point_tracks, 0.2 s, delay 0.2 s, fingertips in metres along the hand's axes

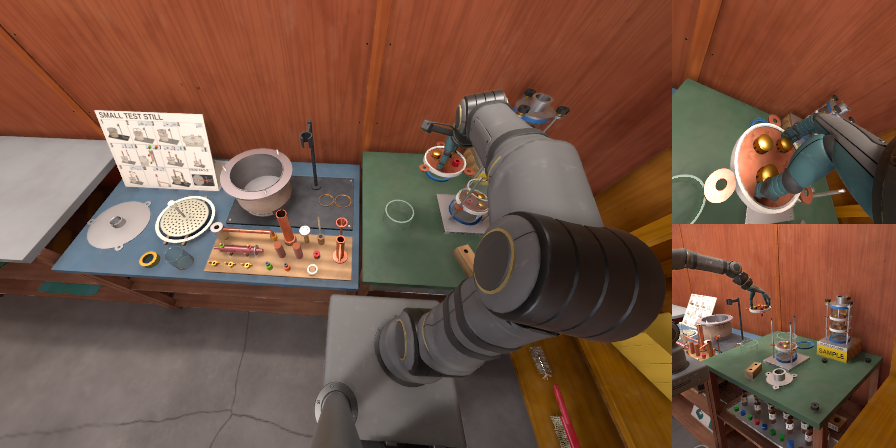R 293 -179 595, -2 49 87, 56 -72 41, 68, tips 13 1 105, 18 81 107, 4 81 106. Base. Camera 667, 0 -54 -84
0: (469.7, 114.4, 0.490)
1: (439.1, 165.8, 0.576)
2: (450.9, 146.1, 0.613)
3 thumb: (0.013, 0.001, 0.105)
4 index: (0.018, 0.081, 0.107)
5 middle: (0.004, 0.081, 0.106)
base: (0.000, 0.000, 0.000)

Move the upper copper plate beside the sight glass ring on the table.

0: (429.6, 148.6, 0.542)
1: (408.3, 189.5, 0.631)
2: (418.0, 172.9, 0.663)
3 thumb: (0.013, 0.017, 0.105)
4 index: (0.016, 0.075, 0.108)
5 middle: (0.005, 0.072, 0.105)
